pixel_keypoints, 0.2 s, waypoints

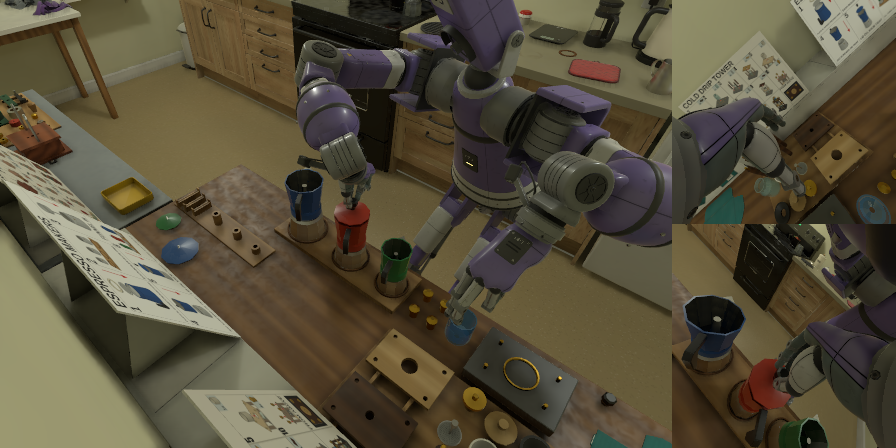R 36 -57 939, -1 70 71, 37 -66 66, 15, tips 15 31 124, 24 59 125, 6 62 125, -10 43 56. L 225 116 640, 0 72 70, 81 -41 42, 93, tips 15 7 125, 24 -101 125, 6 -101 125, -10 -40 66. Base. Camera 832, 0 -72 -70

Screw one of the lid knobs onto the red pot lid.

R517402504513469509516460499t502520494i498492497m500489495r500500500 L661531500663581501614635498t500500500i500500500m500500500r500500500 B500500500
